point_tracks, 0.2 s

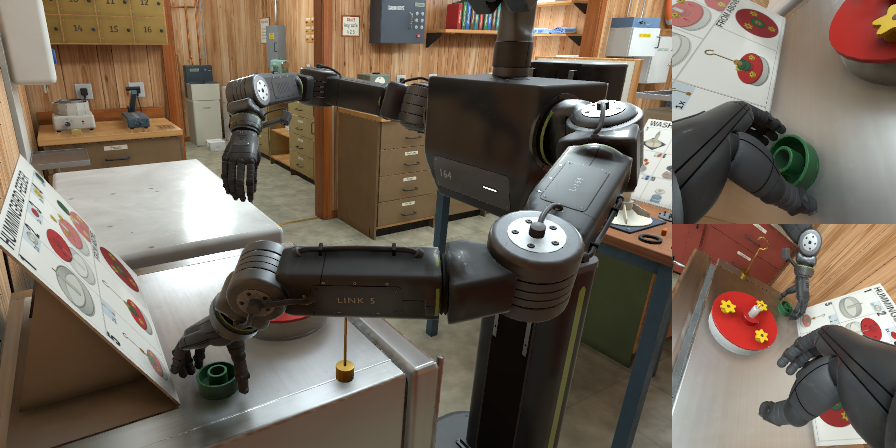R -168 -64 944, -1 94 35, -2 35 -94, 41, tips 13 12 104, 18 66 106, 3 66 106, -10 67 103, -23 68 92. L -160 205 659, -1 94 35, 85 19 -48, 74, tips 12 4 104, 17 -83 106, 3 -83 106, -11 -83 102, -23 -83 88. Base. Camera 443, 1 -94 -35
0: (245.8, 128.9, 0.902)
1: (252.2, 186.2, 0.973)
2: (246.4, 195.1, 0.915)
3: (0.013, 0.012, 0.104)
4: (0.018, 0.066, 0.106)
5: (0.003, 0.066, 0.106)
6: (-0.010, 0.067, 0.103)
7: (-0.023, 0.068, 0.092)
10: (210.7, 295.6, 0.617)
11: (244.1, 385.3, 0.636)
12: (193.1, 361.6, 0.682)
13: (0.012, 0.004, 0.104)
14: (0.017, -0.083, 0.106)
15: (0.003, -0.083, 0.106)
16: (-0.011, -0.083, 0.102)
17: (-0.023, -0.083, 0.088)
base: (0.000, 0.000, 0.000)

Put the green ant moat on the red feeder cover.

4: (0.018, 0.067, 0.106)
7: (-0.023, 0.068, 0.091)
10: (210.4, 295.9, 0.617)
11: (241.4, 384.4, 0.639)
12: (195.0, 362.9, 0.680)
13: (0.012, -0.002, 0.104)
14: (0.017, -0.079, 0.105)
15: (0.003, -0.079, 0.105)
16: (-0.011, -0.079, 0.102)
17: (-0.023, -0.079, 0.090)
